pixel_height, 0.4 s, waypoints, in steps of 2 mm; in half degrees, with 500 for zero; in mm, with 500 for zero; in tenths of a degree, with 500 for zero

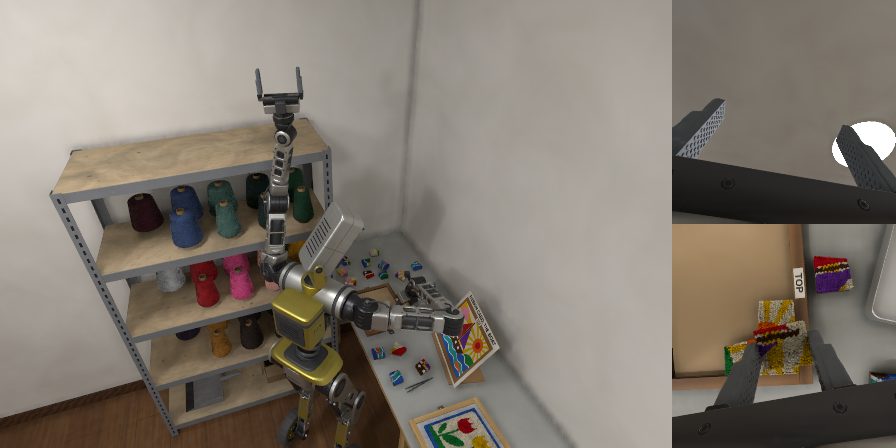R 277 1377 1311, -18 91 37, 90 1 43, 46. L -184 318 1250, -1 -100 -10, -100 1 -1, 110. Base. Camera 1473, -2 58 82, 100 3 0

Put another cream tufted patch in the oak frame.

R393296034496513498495 L277072577500500500500 B500500500
